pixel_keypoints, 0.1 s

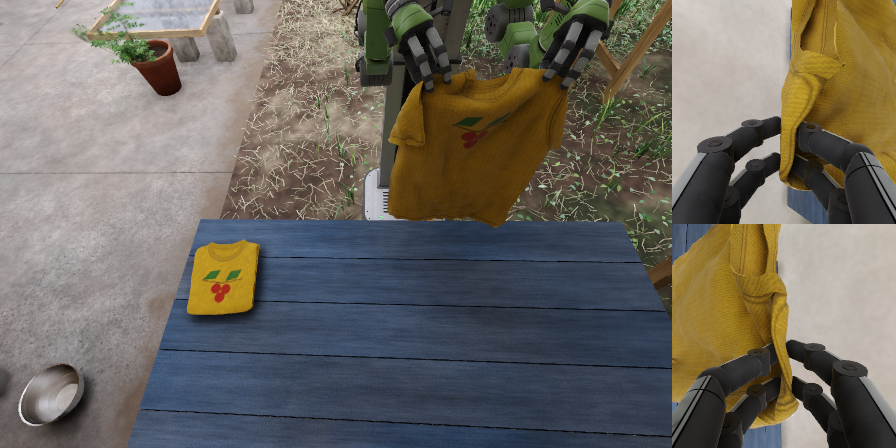R 197 -280 663, 41 91 0, -8 3 -100, 0, tips 17 -7 148, 18 8 149, -18 8 149, -18 -7 149. L 421 -278 645, -43 90 6, 8 -3 100, 0, tips 19 7 147, 18 -8 147, -18 -7 148, -18 8 148. Base. Camera 1750, -6 -55 -83

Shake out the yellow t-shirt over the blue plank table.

R573205500t501531481i500457469m500457469r500542469 L746196500t500473483i500539473m500541470r500459471
